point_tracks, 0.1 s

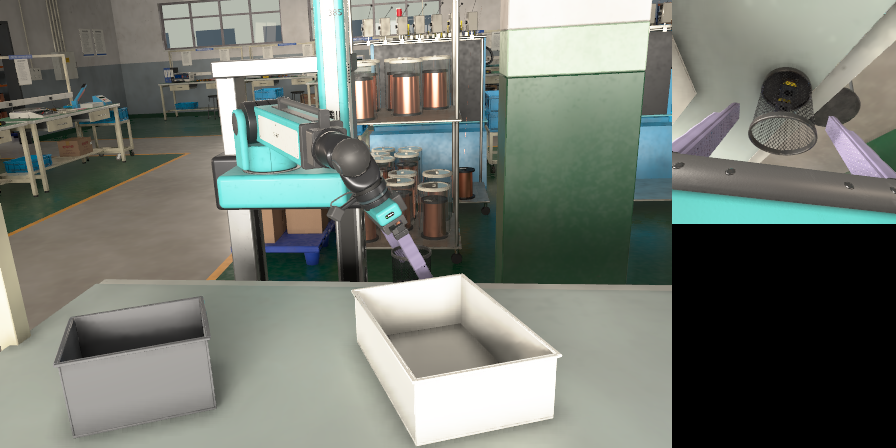R 161 87 1215, 49 80 34, -22 -27 94, 128. Camera 507, -6 -96 -29
0: (386.2, 218.6, 1.173)
1: (426.1, 278.1, 1.145)
2: (401.6, 253.8, 1.284)

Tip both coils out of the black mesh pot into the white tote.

0: (386.2, 218.6, 1.173)
1: (422.4, 274.5, 1.164)
2: (404.7, 256.7, 1.265)
